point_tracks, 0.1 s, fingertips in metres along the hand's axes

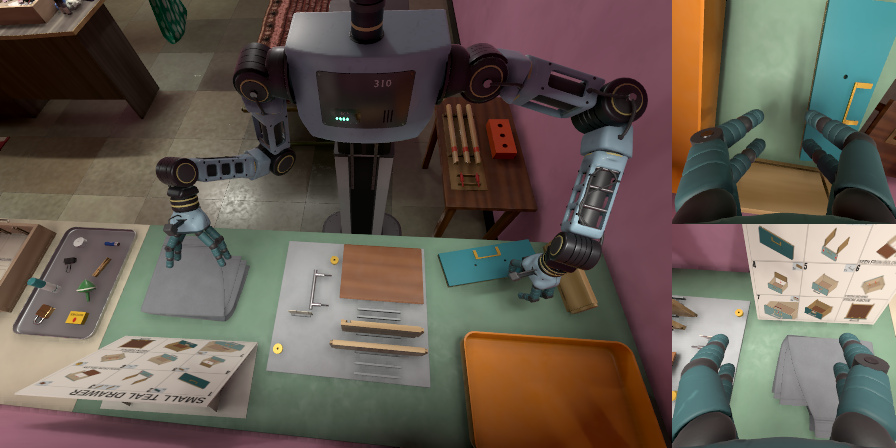R -346 88 758, 5 93 37, -100 3 5, 112, tips 19 -66 131, 19 66 131, -19 66 131, -19 -66 131. L 509 161 817, 7 48 88, -22 -85 48, 42, tips 19 29 131, 19 -29 131, -19 -29 131, -19 29 131. Base. Camera 947, -6 -47 -88
0: (186.9, 213.0, 0.714)
1: (223.5, 257.0, 0.755)
2: (172.6, 258.4, 0.761)
3 thumb: (0.019, -0.066, 0.131)
4 index: (0.019, 0.066, 0.131)
5 middle: (-0.019, 0.066, 0.131)
6 ring: (-0.019, -0.066, 0.131)
10: (546.4, 266.7, 0.712)
11: (516.4, 271.7, 0.832)
12: (528.1, 293.0, 0.802)
13 thumb: (0.019, 0.029, 0.131)
14 index: (0.019, -0.029, 0.131)
15 middle: (-0.019, -0.029, 0.131)
16 ring: (-0.019, 0.029, 0.131)
base: (0.000, 0.000, 0.000)

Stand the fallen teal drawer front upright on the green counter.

0: (186.9, 213.0, 0.714)
1: (223.5, 257.0, 0.755)
2: (172.7, 258.5, 0.762)
10: (533.3, 272.7, 0.750)
11: (506.8, 276.2, 0.870)
12: (516.1, 297.1, 0.841)
16 ring: (-0.019, 0.030, 0.131)
